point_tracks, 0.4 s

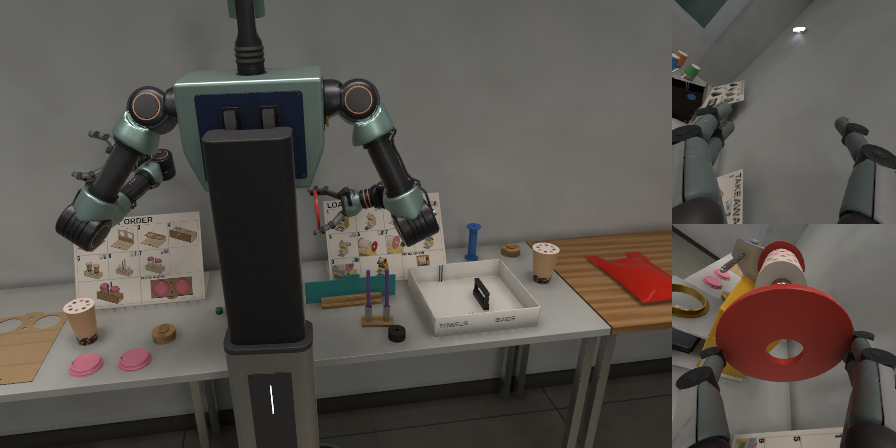R -62 -39 1703, -95 23 21, -12 -90 42, 122, tips 0 -69 147, 12 71 147, -12 70 147. L -722 -199 1590, -98 -14 15, 18 -94 30, 115, tips 0 67 145, 12 -65 147, -12 -65 147. Base. Camera 1760, -3 -91 -42
0: (351.9, 201.1, 1.677)
1: (317.3, 231.0, 1.673)
2: (312.5, 190.2, 1.733)
3: (0.000, -0.069, 0.147)
4: (0.012, 0.071, 0.147)
5: (-0.012, 0.070, 0.147)
10: (123.6, 159.2, 1.572)
11: (92.4, 133.5, 1.610)
12: (78.0, 175.5, 1.570)
13: (0.000, 0.067, 0.145)
14: (0.012, -0.065, 0.147)
15: (-0.012, -0.065, 0.147)
base: (0.000, 0.000, 0.000)

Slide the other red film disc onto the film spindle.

0: (352.6, 201.2, 1.678)
1: (317.7, 228.8, 1.676)
2: (313.4, 192.3, 1.730)
3: (0.000, -0.035, 0.151)
4: (0.012, 0.045, 0.153)
5: (-0.012, 0.038, 0.152)
10: (124.4, 158.9, 1.572)
11: (93.2, 133.1, 1.610)
12: (78.7, 175.2, 1.570)
13: (0.000, 0.066, 0.145)
base: (-0.010, 0.041, 0.001)
